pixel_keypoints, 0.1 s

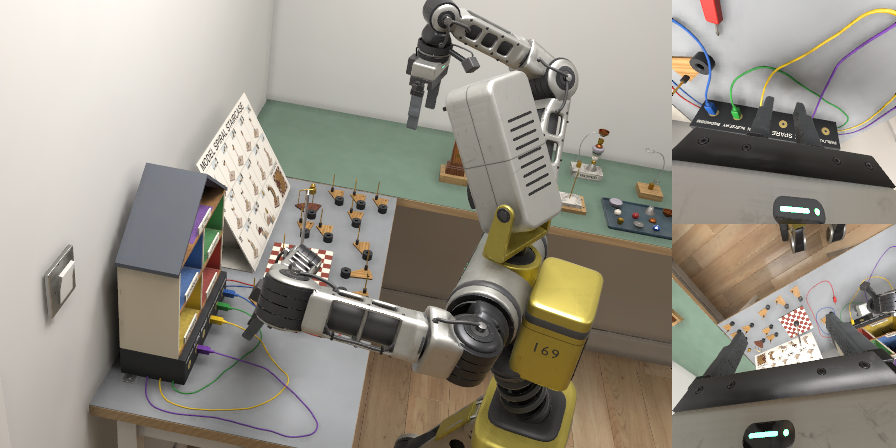R 177 -229 1632, -12 83 54, -40 46 -80, 110. L -174 214 1635, -52 67 53, -19 52 -83, 29. Base. Camera 1142, 12 -83 -54

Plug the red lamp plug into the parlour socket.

R595250500 L465591517434654517440633517 B500500500
